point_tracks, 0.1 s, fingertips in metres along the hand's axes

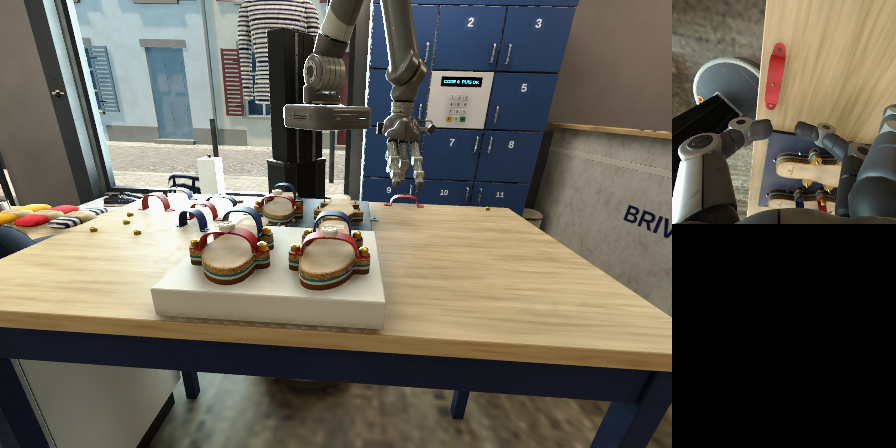R 173 -136 901, -3 93 35, 7 35 -93, 27, tips 0 -26 158, 30 125 157, 0 24 161, -30 125 157. Base. Camera 284, 3 -93 -36
0: (398.7, 133.7, 0.859)
1: (392.4, 174.7, 0.923)
2: (396.5, 178.1, 0.880)
3 thumb: (0.000, -0.026, 0.158)
4 index: (0.030, 0.125, 0.157)
5 middle: (0.000, 0.024, 0.161)
6 ring: (-0.030, 0.125, 0.157)
base: (0.000, 0.000, 0.000)

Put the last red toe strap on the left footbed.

0: (409.4, 138.5, 0.873)
1: (403.1, 178.4, 0.938)
2: (406.0, 182.0, 0.894)
3 thumb: (0.000, -0.027, 0.158)
